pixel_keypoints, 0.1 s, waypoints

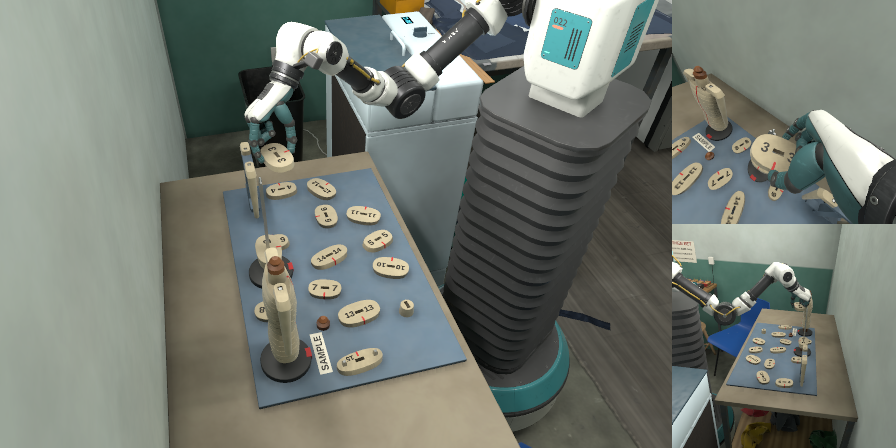R -124 -147 1128, 18 90 40, -87 33 -36, 33, tips 15 14 124, 15 79 125, 6 45 63, -10 42 56, -22 42 51. Base. Camera 979, 0 -73 -68

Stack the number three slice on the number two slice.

R414315471434402467415407476t502515498i501485498m500500500r500501499l501499500 B500500500
